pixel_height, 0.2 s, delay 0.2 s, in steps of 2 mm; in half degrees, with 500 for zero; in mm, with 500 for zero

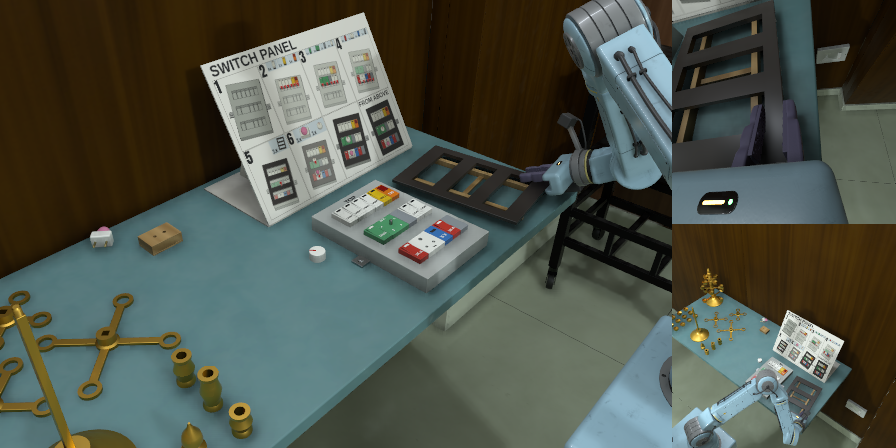R 387 632 1098, -74 41 53, 58 1 81, 20. Camera 1475, 0 57 82, 100 0 0

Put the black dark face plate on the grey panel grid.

R532164433499500498489
